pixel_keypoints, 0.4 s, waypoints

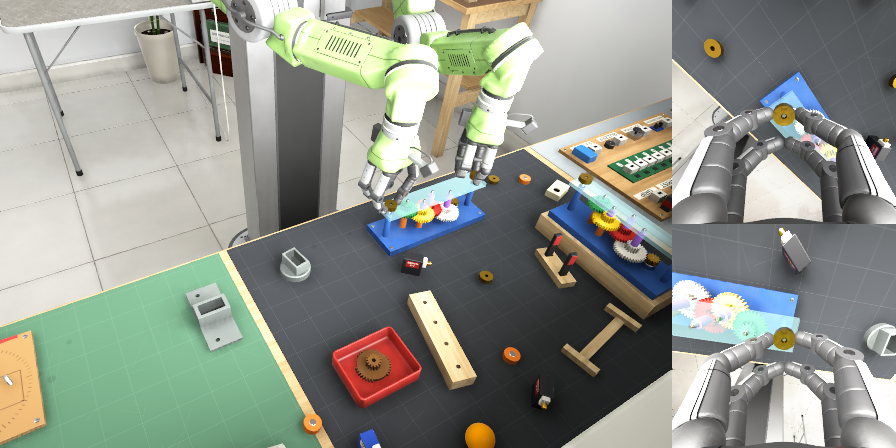R 91 -49 916, -9 70 71, -76 42 -50, 20, tips 18 -17 146, 18 19 147, -18 6 142, -18 -7 142. L 267 -106 989, -11 72 69, -14 67 -73, 21, tips 19 18 147, 18 -19 147, -18 -8 144, -18 8 144. Base. Camera 688, 6 -72 -69

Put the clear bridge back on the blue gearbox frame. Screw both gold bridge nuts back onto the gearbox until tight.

R558380497555450500539467494t500495500i500505500m500506501r500494501 L649342497632431493628409500t500505500i500495500m500491502r500509502 B500500500
